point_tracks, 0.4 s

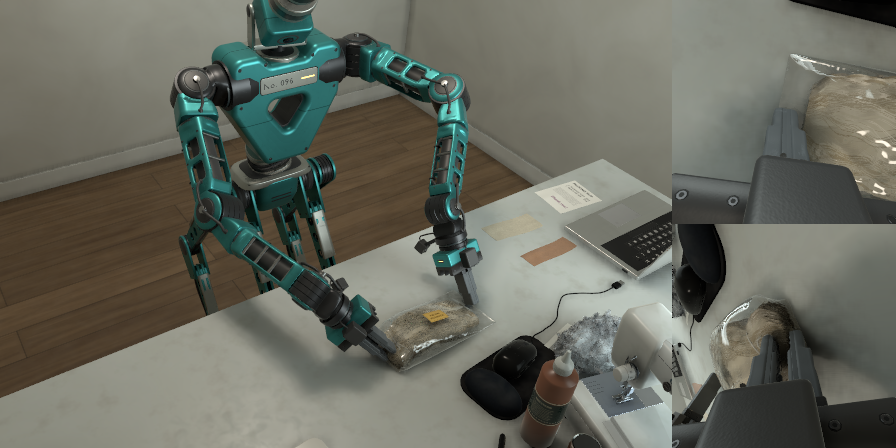R 99 249 1334, 71 60 37, -70 68 23, 12. L 295 163 1471, 32 93 15, -78 35 -52, 0. Camera 1784, 5 -79 -61
0: (342.1, 315.4, 1.289)
1: (390.5, 343.6, 1.330)
2: (378.9, 354.0, 1.337)
10: (453.5, 246.4, 1.452)
11: (466.6, 299.3, 1.466)
12: (472.7, 295.5, 1.476)

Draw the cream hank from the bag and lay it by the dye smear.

0: (305.6, 322.5, 1.262)
1: (354.5, 354.8, 1.299)
2: (344.3, 363.2, 1.306)
10: (453.3, 249.2, 1.457)
11: (466.0, 301.7, 1.472)
12: (472.2, 297.9, 1.482)
